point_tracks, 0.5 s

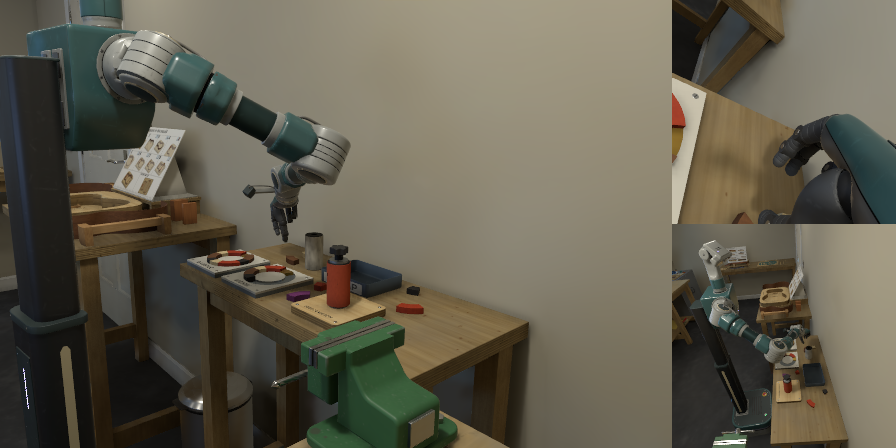R -152 28 1515, 9 92 38, -31 -33 89, 41, tips 15 19 124, 24 75 125, 7 75 126, -10 40 66, -22 39 60. Camera 432, 1 -98 -22
0: (276.2, 193.0, 1.470)
1: (284.1, 236.6, 1.488)
2: (279.3, 229.1, 1.542)
3: (0.015, 0.019, 0.124)
4: (0.024, 0.075, 0.125)
5: (0.007, 0.075, 0.126)
6: (-0.010, 0.040, 0.066)
7: (-0.022, 0.039, 0.060)

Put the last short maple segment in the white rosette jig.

0: (299.6, 196.4, 1.509)
1: (308.0, 238.9, 1.522)
2: (296.7, 233.9, 1.569)
4: (0.024, 0.074, 0.125)
5: (0.007, 0.074, 0.126)
7: (-0.021, 0.039, 0.059)
